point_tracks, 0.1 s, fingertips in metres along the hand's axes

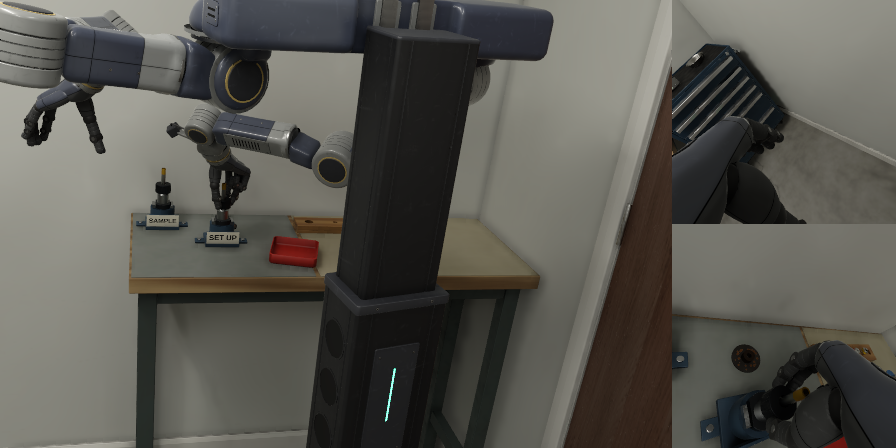R -264 -54 1692, -12 92 37, 45 -28 85, 27, tips 13 25 124, 25 67 125, 7 67 125, -10 43 56, -22 42 51. L -476 -148 1290, -8 87 49, 96 19 -19, 96, tips 15 12 123, 21 -106 124, 4 -106 125, -13 -107 122, -28 -104 102. Base. Camera 704, 11 -92 -37
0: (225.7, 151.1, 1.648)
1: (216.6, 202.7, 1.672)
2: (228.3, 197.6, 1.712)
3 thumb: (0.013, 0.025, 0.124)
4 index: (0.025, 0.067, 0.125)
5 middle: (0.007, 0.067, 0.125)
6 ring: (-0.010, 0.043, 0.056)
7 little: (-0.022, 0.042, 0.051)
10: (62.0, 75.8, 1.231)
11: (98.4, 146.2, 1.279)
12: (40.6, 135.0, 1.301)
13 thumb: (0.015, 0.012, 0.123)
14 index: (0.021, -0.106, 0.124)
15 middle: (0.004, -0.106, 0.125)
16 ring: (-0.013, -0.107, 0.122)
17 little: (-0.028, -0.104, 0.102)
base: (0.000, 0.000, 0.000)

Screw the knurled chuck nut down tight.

0: (225.4, 151.0, 1.648)
1: (217.4, 201.4, 1.679)
2: (227.9, 198.5, 1.705)
3 thumb: (0.015, 0.033, 0.122)
4 index: (0.024, 0.064, 0.124)
5 middle: (0.006, 0.063, 0.124)
7 little: (-0.022, 0.042, 0.050)
10: (62.3, 75.7, 1.231)
11: (98.6, 146.1, 1.279)
12: (40.9, 134.9, 1.301)
